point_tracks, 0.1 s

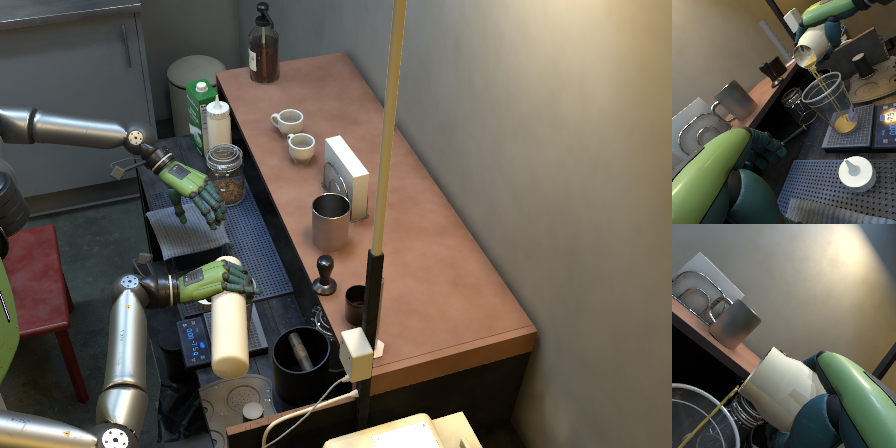R -177 135 1605, 70 44 56, 67 -68 -31, 13, tips 17 24 121, 22 58 121, 4 47 123, -12 50 119, -28 88 110. L -307 -7 1827, 25 82 51, -81 -11 57, 82, tips 15 2 125, 21 -95 126, 4 -95 125, -13 -95 122, -27 -95 107. Camera 2243, 3 -74 -67
0: (195.6, 266.7, 1.538)
1: (239.1, 297.3, 1.610)
2: (249.9, 286.3, 1.600)
3: (0.017, 0.024, 0.121)
4: (0.022, 0.058, 0.121)
5: (0.004, 0.047, 0.123)
6: (-0.012, 0.050, 0.119)
7: (-0.028, 0.088, 0.110)
10: (178.8, 173.9, 1.766)
11: (181.3, 217.4, 1.856)
12: (214.0, 222.4, 1.798)
13: (0.015, 0.002, 0.125)
14: (0.021, -0.095, 0.126)
15: (0.004, -0.095, 0.125)
16: (-0.013, -0.095, 0.122)
17: (-0.027, -0.095, 0.107)

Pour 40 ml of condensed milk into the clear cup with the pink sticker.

0: (195.6, 266.7, 1.538)
1: (241.2, 295.2, 1.608)
2: (247.7, 288.5, 1.602)
3: (0.023, 0.077, 0.093)
4: (0.020, 0.036, 0.112)
5: (0.006, 0.031, 0.115)
6: (-0.012, 0.048, 0.118)
7: (-0.027, 0.087, 0.110)
10: (178.8, 173.9, 1.766)
11: (181.3, 217.4, 1.856)
12: (213.9, 222.4, 1.798)
14: (0.021, -0.096, 0.126)
17: (-0.028, -0.096, 0.106)
